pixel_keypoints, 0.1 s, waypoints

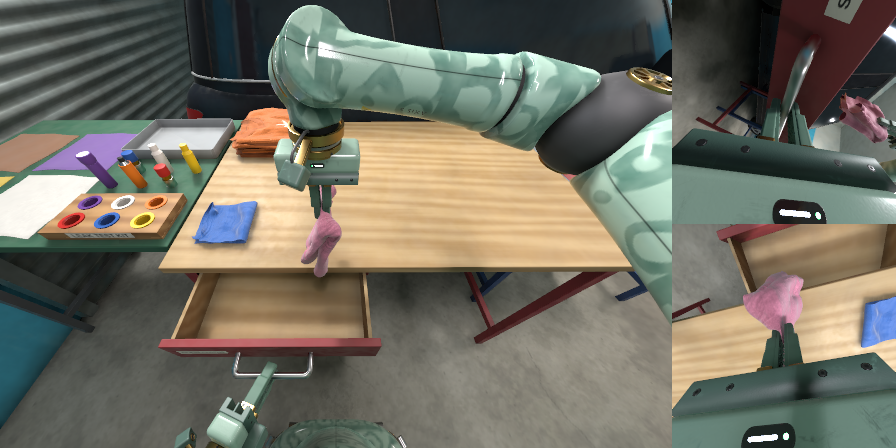R -24 -24 387, 0 66 75, -100 0 1, 4. L -130 295 446, 33 -49 81, 0 -85 -52, 12. Base. Head 0 49. Camera 1251, 0 -66 -75

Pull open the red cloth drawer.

R481383496491478497481478497 L389851478433726490434733477 B500500500 E500499
